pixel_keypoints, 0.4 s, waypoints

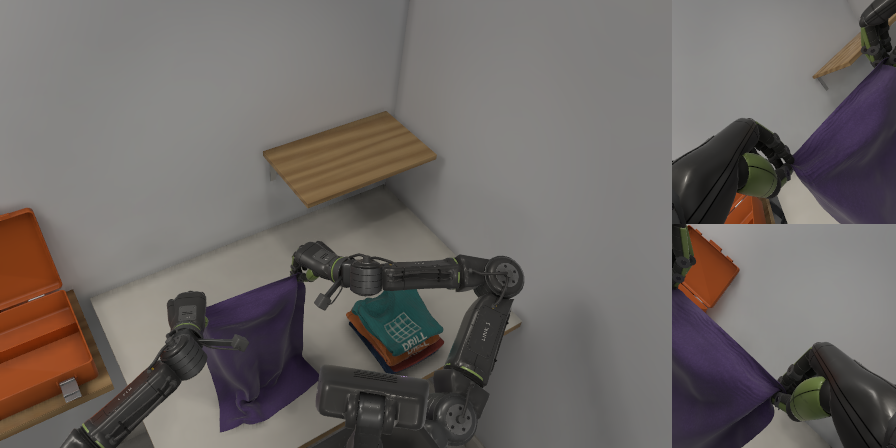R -90 116 1437, -39 40 83, -64 -77 7, 0, tips 16 39 125, 21 51 126, 4 46 125, -13 47 122, -28 49 110. L -293 198 1332, -12 30 95, 11 95 -29, 0, tips 14 -46 121, 22 -57 125, 4 -55 123, -13 -53 122, -28 -55 109. Base. Camera 1429, 5 -72 -70

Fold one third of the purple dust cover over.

R468545540454577537449568538t502522491i499487495m501495497r500500500l500500500 L351616545358639541357626541t503490495i498510497m500501500r500500500l500500500 B500500500
